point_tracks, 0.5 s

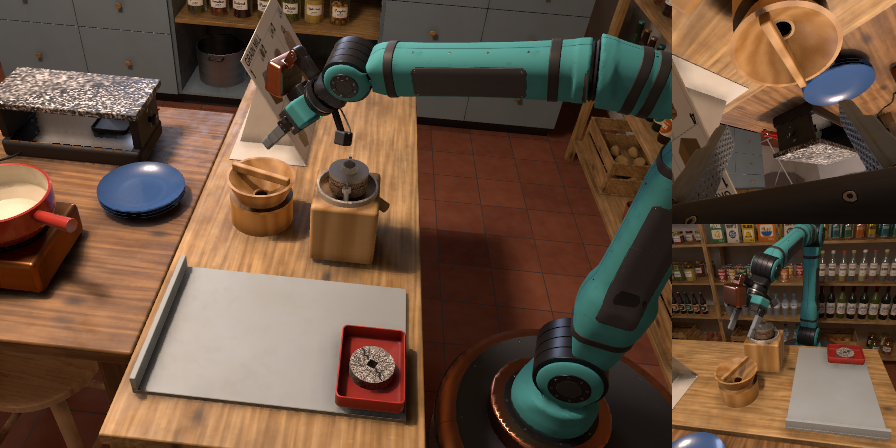R -98 -178 1182, -55 35 76, -57 50 -65, 88. Camera 860, 5 -77 -64
0: (317.5, 99.6, 1.092)
1: (301.4, 119.6, 1.217)
2: (266.4, 142.2, 1.148)

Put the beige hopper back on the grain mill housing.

0: (299.2, 104.5, 1.134)
1: (275.3, 123.8, 1.252)
2: (249.6, 149.6, 1.174)
